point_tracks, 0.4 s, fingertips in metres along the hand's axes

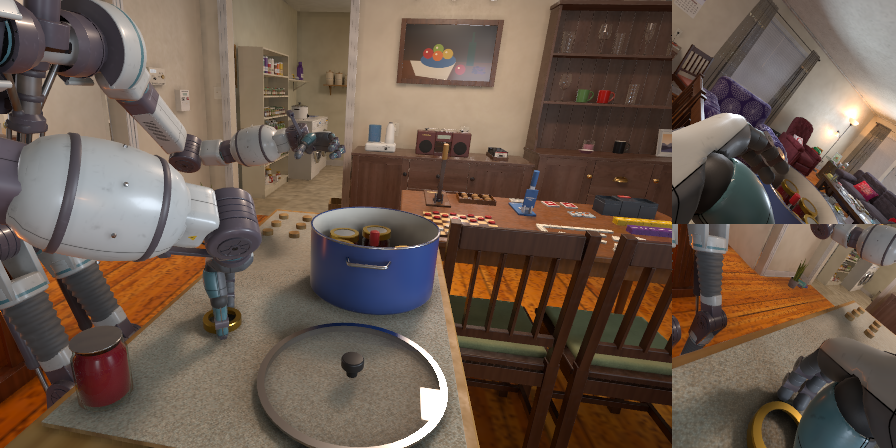R -217 172 763, -5 95 32, -24 -32 92, 77, tips 21 9 153, 34 107 155, 9 107 154. L -62 -213 1195, -18 54 -83, -97 5 24, 85, tips 21 -5 153, 33 -110 154, 9 -110 154. Base. Camera 442, 4 -95 -32
0: (219.3, 255.3, 0.725)
1: (221.1, 327.2, 0.718)
2: (222.2, 300.2, 0.808)
3 thumb: (0.021, 0.009, 0.153)
4 index: (0.034, 0.107, 0.155)
5 middle: (0.009, 0.107, 0.154)
10: (322.4, 137.7, 1.294)
11: (297.9, 153.6, 1.208)
12: (331.2, 150.4, 1.183)
13 thumb: (0.021, -0.005, 0.153)
14 index: (0.033, -0.110, 0.154)
15 middle: (0.009, -0.110, 0.154)
base: (0.000, 0.000, 0.000)

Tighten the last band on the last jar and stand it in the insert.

0: (219.4, 255.3, 0.725)
1: (221.1, 325.8, 0.722)
2: (222.1, 301.5, 0.803)
3 thumb: (0.021, 0.015, 0.153)
4 index: (0.034, 0.102, 0.155)
5 middle: (0.009, 0.102, 0.154)
10: (322.6, 137.7, 1.294)
11: (298.0, 153.7, 1.208)
12: (331.3, 150.6, 1.183)
13 thumb: (0.021, -0.006, 0.153)
